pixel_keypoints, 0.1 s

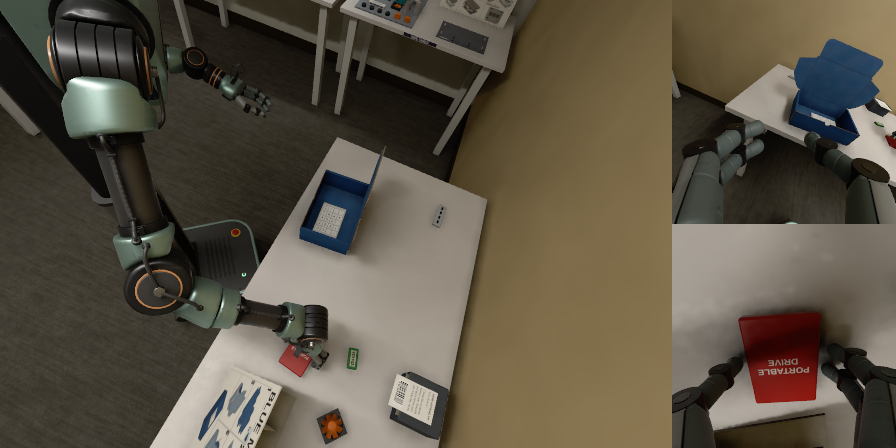R -94 351 873, -18 56 81, 84 52 -17, 89, tips 0 -54 146, 12 55 146, -12 49 147. L -236 -378 1034, 82 47 33, -10 69 -72, 43, tips 0 31 145, 12 -29 146, -12 -30 146. Base. Camera 1753, 14 -49 -86

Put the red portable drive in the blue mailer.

R470669502451670500479702503t500498500i500494501m500494500 L394294500425335496430321503t500500500i500500500m500500500 B500500500
